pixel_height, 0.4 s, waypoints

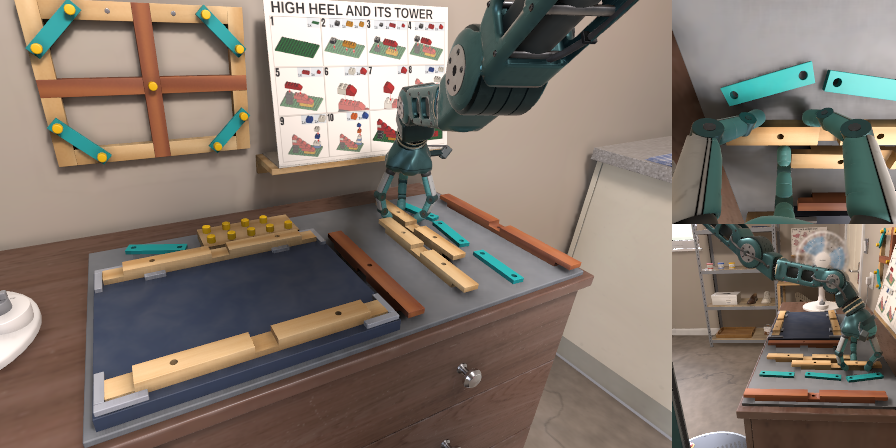R 152 357 800, 0 100 0, -7 0 -100, 51, tips 0 -34 152, 29 17 152, -29 17 153. Base. Camera 386, 1 44 90, 100 -3 0

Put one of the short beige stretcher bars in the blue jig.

R402211029500500500488t500509500i491495500m509495500 B500500500
